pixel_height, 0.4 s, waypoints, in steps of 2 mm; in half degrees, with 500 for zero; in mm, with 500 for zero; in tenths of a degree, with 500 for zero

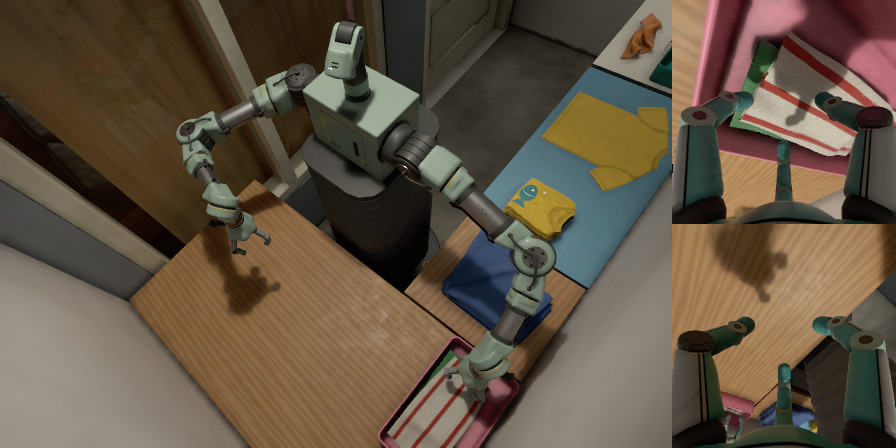R -462 1154 556, 1 100 0, 63 0 78, 74, tips 0 -45 147, 39 22 147, -39 23 147. L 174 1345 144, -14 99 -8, 33 -3 -94, 79, tips 0 47 146, 41 -23 146, -41 -24 147. Base. Camera 2204, -14 88 45, 99 16 0

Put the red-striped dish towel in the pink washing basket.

R251240524500499500499t500500500i500500500m500500500 L465377435500500500501t500500500i500500500m500500499 B501500500
